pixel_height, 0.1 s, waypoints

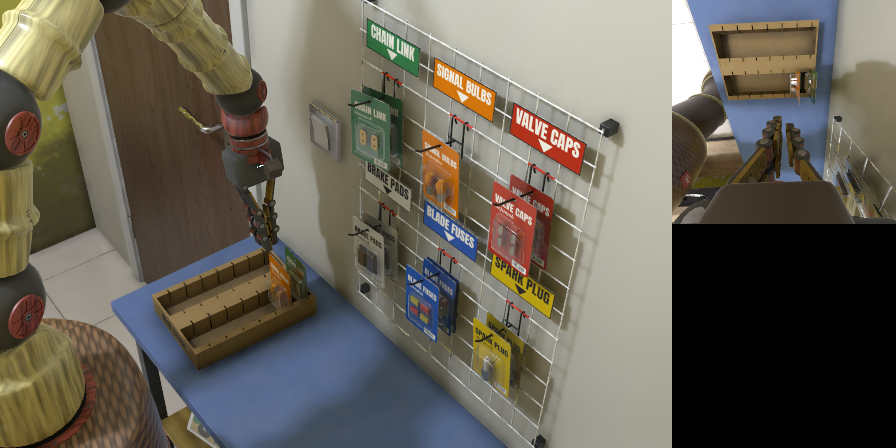R -132 1008 1192, 11 98 -15, 83 0 56, 6. Base. Camera 1249, -1 64 77, 100 1 0

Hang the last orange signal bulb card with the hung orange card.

R268237180504499498502 B500500500
